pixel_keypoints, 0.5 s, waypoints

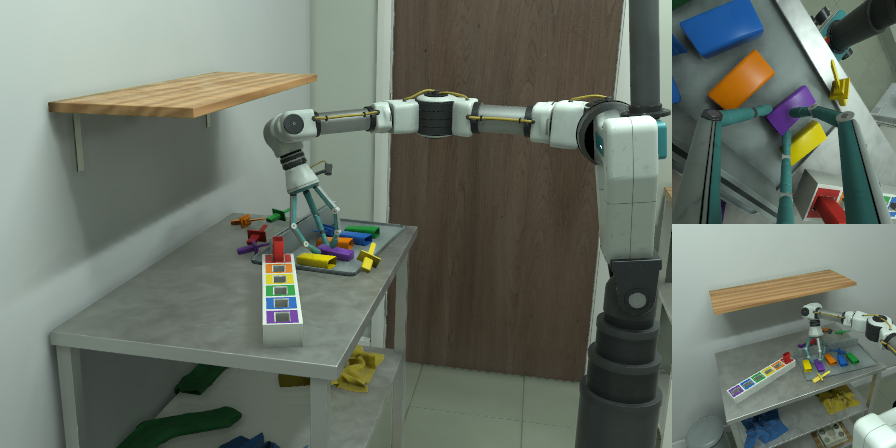R -22 54 1803, 36 93 6, -1 7 -100, 34, tips 0 -27 199, 14 8 196, -22 18 199. Base. Camera 567, 1 -96 -27

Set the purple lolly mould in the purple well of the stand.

R478451493496521488496523498t500513497i495497499m511482495 B500500500
